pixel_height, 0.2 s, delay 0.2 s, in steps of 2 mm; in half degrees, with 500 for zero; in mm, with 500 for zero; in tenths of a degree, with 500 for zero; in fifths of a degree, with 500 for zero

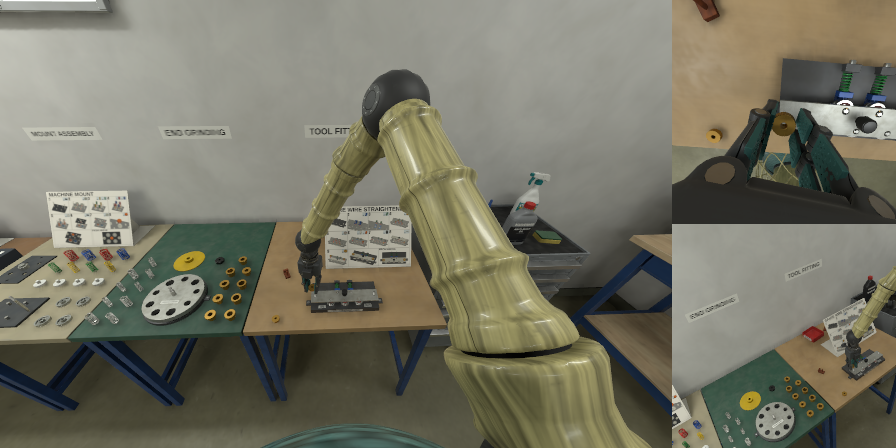R -94 712 580, 0 100 1, 99 0 -17, 27. Base. Head -17 36. Camera 1698, 0 58 81, 100 0 0

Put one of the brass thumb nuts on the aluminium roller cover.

R313288488499506499491 E501500
